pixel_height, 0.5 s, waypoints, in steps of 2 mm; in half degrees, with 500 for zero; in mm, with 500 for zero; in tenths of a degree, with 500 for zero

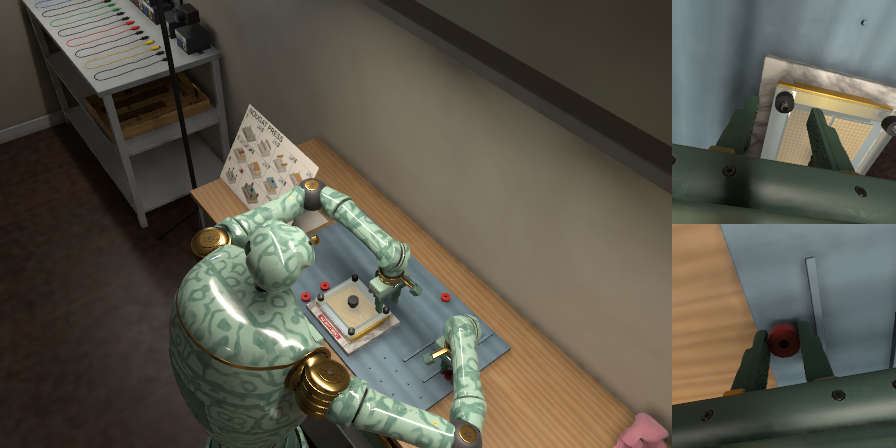R 341 1452 861, 0 100 0, -59 0 81, 28. L 177 1387 1049, 0 100 0, -80 0 -60, 48. Base. Camera 2354, 2 71 70, 100 -2 0

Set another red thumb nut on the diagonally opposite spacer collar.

R401344479500494501490 L360281498500487500500 B500500500
